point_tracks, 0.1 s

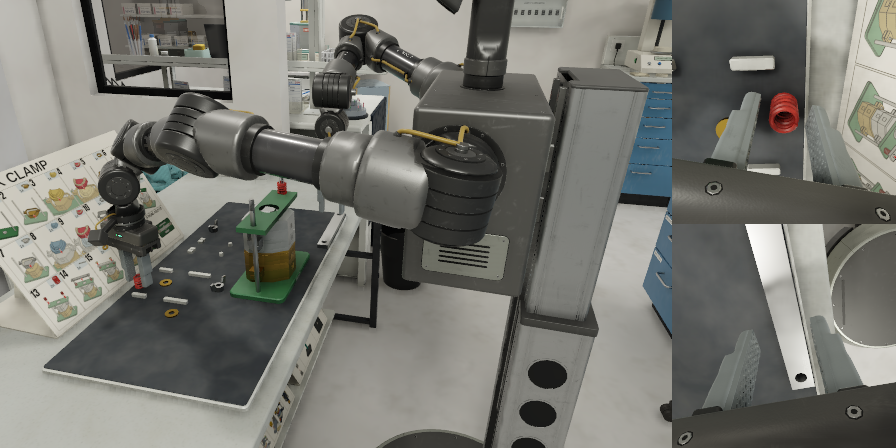R -11 -41 1226, -1 90 43, 97 10 -20, 40. L -404 110 1005, 0 90 43, -88 -21 42, 36. Base. Camera 1386, 0 -90 -43
0: (330.8, 160.8, 1.175)
1: (319.1, 205.6, 1.232)
2: (342.4, 207.9, 1.220)
10: (127.1, 223.7, 0.953)
11: (128.0, 273.1, 1.017)
12: (147.5, 279.9, 0.993)
base: (0.000, 0.000, 0.000)

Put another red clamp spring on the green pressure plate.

0: (330.9, 160.7, 1.175)
1: (319.1, 205.6, 1.232)
2: (342.5, 207.9, 1.220)
10: (127.6, 223.2, 0.953)
11: (134.5, 274.8, 1.009)
12: (141.5, 277.3, 1.001)
